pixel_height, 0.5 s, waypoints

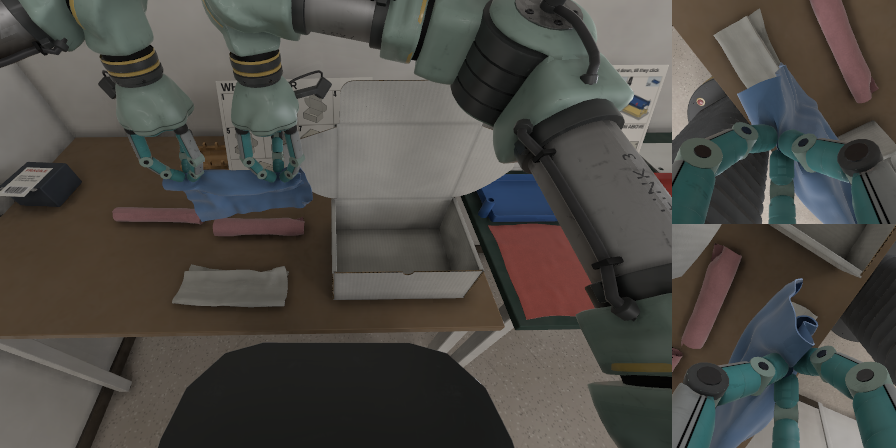R -95 315 377, 1 100 0, 0 0 -100, 5, tips 0 -5 145, 11 8 147, -10 8 147. L -245 315 377, 0 100 0, 0 0 100, 4, tips 0 5 145, 10 -8 147, -10 -8 147. Base. Head 0 50. Camera 624, 0 77 64, 100 0 0

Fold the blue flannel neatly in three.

R293170308500500500495t500505498i499497499m501498499 L201170308500500500496t500497498i500503500m501502499 B500500500
